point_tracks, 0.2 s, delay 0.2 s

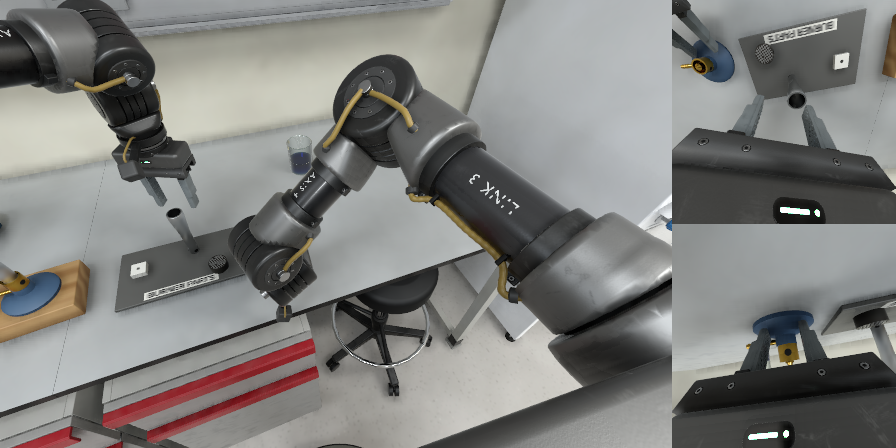R -130 78 677, -26 -1 97, -93 26 -24, 40. L -310 -48 592, 0 68 74, -100 -5 4, 55. Camera 575, 0 -68 -73
0: (281.0, 266.0, 0.561)
1: (289.7, 254.3, 0.684)
2: (263.0, 262.1, 0.669)
10: (148.2, 145.5, 0.504)
11: (157.3, 197.8, 0.594)
12: (194.6, 199.5, 0.591)

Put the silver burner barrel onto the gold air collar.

0: (281.3, 265.9, 0.563)
1: (290.1, 254.4, 0.686)
2: (263.6, 262.3, 0.672)
10: (140.2, 153.2, 0.517)
11: (148.3, 209.3, 0.595)
12: (188.1, 199.0, 0.615)
